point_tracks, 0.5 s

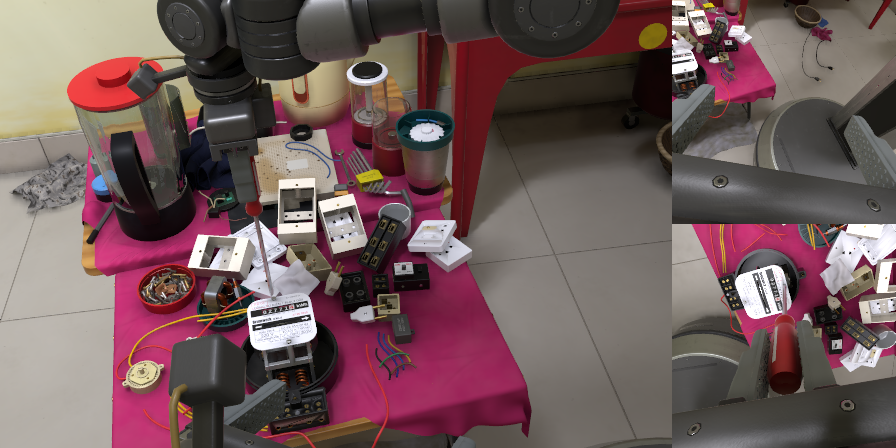R -101 -47 845, 8 75 66, -13 -65 75, 23. L 13 120 439, 43 -17 89, 90 18 -40, 110. Camera 808, -9 -75 -66
0: (225.2, 88.6, 0.765)
1: (245.4, 193.2, 0.829)
2: (243.7, 169.8, 0.861)
10: (248.3, 542.8, 0.332)
11: (466.6, 464.6, 0.413)
12: (262.0, 399.0, 0.465)

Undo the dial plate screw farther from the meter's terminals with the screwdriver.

0: (223.8, 80.3, 0.759)
1: (244.0, 180.0, 0.831)
2: (243.2, 169.2, 0.846)
10: (248.8, 542.8, 0.332)
11: (467.1, 464.5, 0.412)
12: (262.3, 398.8, 0.464)
